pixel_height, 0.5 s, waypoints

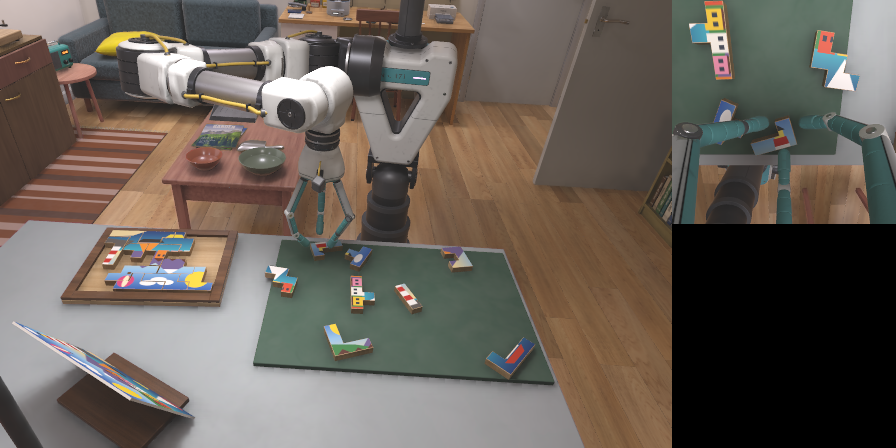R -10 550 732, -1 100 0, -85 -1 53, 40, tips 0 -27 199, 23 13 200, -23 13 200. Base. Camera 615, 2 58 82, 100 -4 0

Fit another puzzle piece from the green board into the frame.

R359245046499489499499t500500500i500500499m500500500 B500500500
